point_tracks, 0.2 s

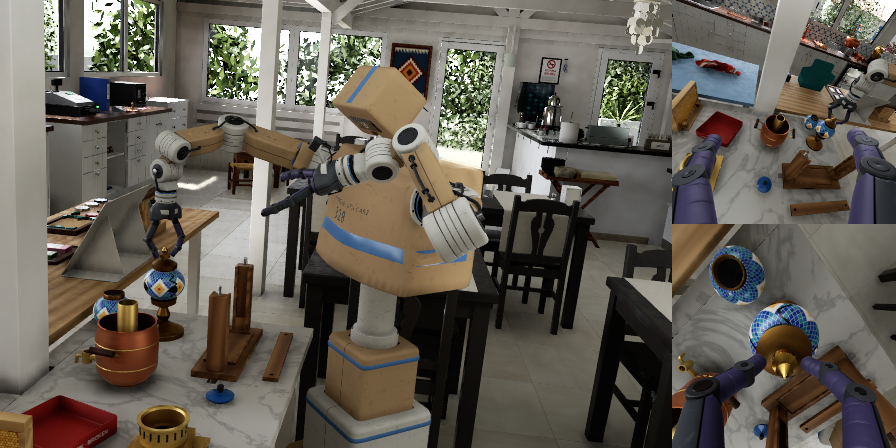R -483 81 1907, -8 97 23, 76 -9 65, 35, tips 0 -26 146, 0 25 146. L -121 -64 1398, -89 25 37, 19 -54 82, 126, tips 0 75 146, 0 -74 147. Base. Camera 792, 8 -97 -22
0: (164.8, 210.1, 1.880)
1: (154.9, 252.6, 1.889)
2: (172.8, 250.4, 1.925)
3: (0.000, -0.026, 0.146)
4: (0.000, 0.025, 0.146)
10: (328.2, 175.8, 1.353)
11: (285.3, 175.0, 1.458)
12: (267.0, 210.3, 1.338)
13: (0.000, 0.075, 0.146)
14: (0.000, -0.074, 0.147)
base: (0.000, 0.000, 0.000)

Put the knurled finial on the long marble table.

0: (164.7, 210.1, 1.881)
1: (153.7, 251.4, 1.901)
2: (173.9, 251.7, 1.914)
3: (0.000, -0.027, 0.146)
4: (0.000, 0.026, 0.146)
10: (328.3, 175.8, 1.353)
11: (285.4, 174.9, 1.457)
12: (267.0, 210.2, 1.337)
